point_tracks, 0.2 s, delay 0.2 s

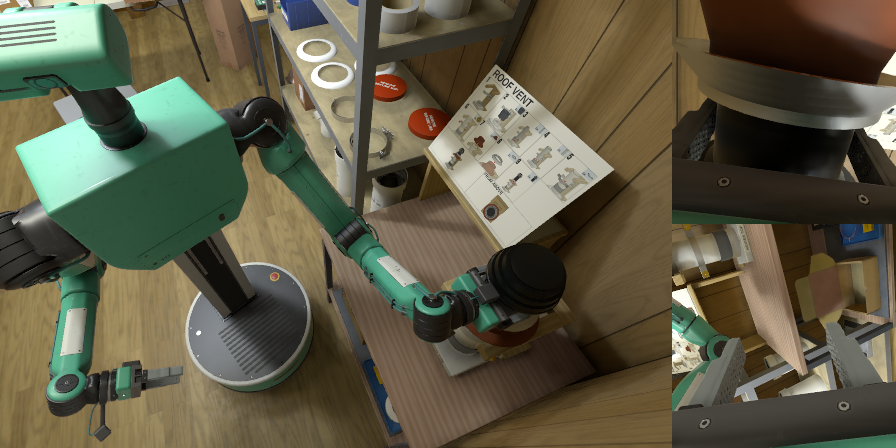R -389 368 831, 87 3 49, -42 57 71, 68. L 378 136 727, 92 -22 31, -36 -78 52, 99. Base. Camera 1813, -1 -55 -83
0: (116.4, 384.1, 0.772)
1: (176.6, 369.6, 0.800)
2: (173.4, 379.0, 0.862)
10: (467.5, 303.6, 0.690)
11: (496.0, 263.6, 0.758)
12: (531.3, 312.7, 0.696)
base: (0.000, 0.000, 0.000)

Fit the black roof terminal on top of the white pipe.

0: (116.3, 384.0, 0.772)
1: (176.4, 369.5, 0.800)
2: (173.3, 378.9, 0.862)
10: (466.6, 304.3, 0.691)
11: (496.4, 266.1, 0.757)
12: (528.5, 311.1, 0.701)
